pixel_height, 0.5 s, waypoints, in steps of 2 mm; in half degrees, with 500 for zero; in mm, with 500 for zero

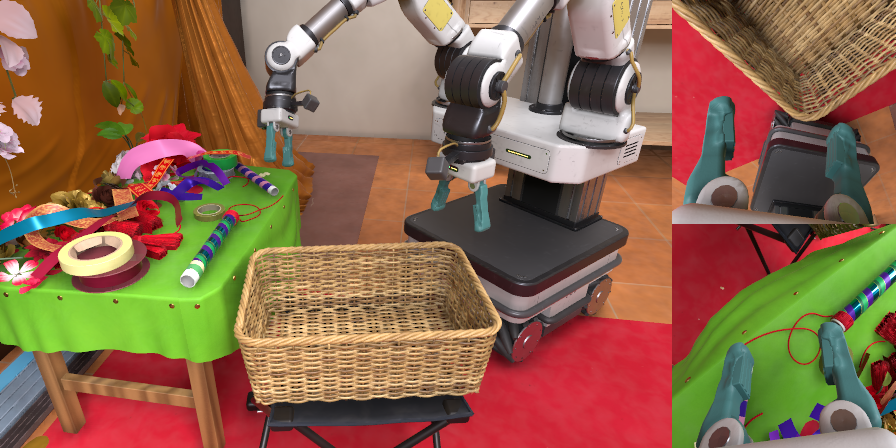R -117 335 929, -3 87 -48, -42 -45 -79, 52. L 182 331 664, 0 100 0, -57 0 82, 72. Camera 847, -1 46 89, 100 1 0

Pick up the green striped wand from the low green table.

R254170251480563467500 L458212258500500500500
